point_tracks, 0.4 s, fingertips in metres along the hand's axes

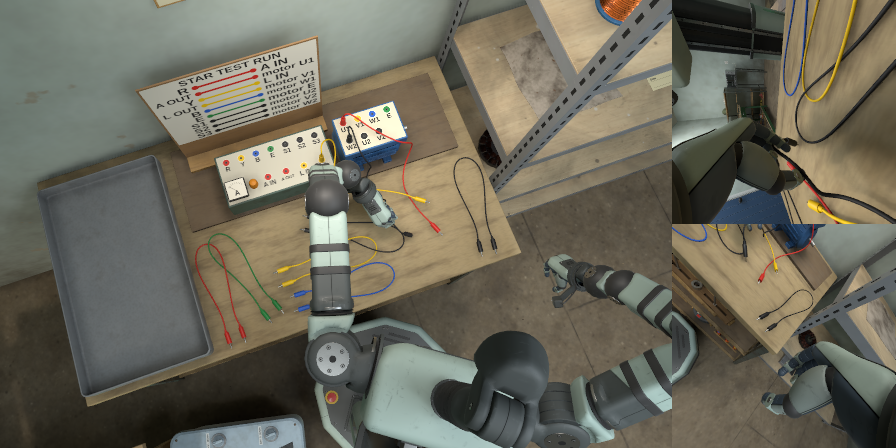R 530 140 1299, 8 54 84, -26 -80 54, 17, tips 13 19 104, 12 60 105, 6 36 62, -8 34 55. L 144 -26 1435, 55 1 84, -31 -92 22, 17, tips 13 -19 104, 13 -60 106, 5 -37 62, -9 -34 56. Base. Camera 2268, 0 -24 -97
0: (564.5, 256.5, 1.198)
1: (554.2, 286.6, 1.289)
2: (546.9, 273.6, 1.309)
3 thumb: (0.013, 0.019, 0.104)
4 index: (0.012, 0.060, 0.105)
5 middle: (0.006, 0.036, 0.062)
6 ring: (-0.008, 0.034, 0.055)
10: (365.8, 212.1, 1.335)
11: (385.7, 207.3, 1.439)
12: (390.2, 219.8, 1.431)
13 thumb: (0.013, -0.019, 0.104)
14 index: (0.013, -0.060, 0.106)
15 middle: (0.005, -0.037, 0.062)
16 ring: (-0.009, -0.034, 0.056)
base: (0.000, 0.000, 0.000)

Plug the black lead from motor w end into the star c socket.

0: (564.5, 256.5, 1.198)
1: (554.2, 286.6, 1.289)
2: (546.9, 273.7, 1.309)
4 index: (0.012, 0.061, 0.105)
5 middle: (0.006, 0.036, 0.063)
6 ring: (-0.008, 0.035, 0.055)
10: (362.3, 209.8, 1.298)
11: (383.0, 205.1, 1.402)
12: (387.6, 217.9, 1.394)
base: (0.000, 0.000, -0.001)
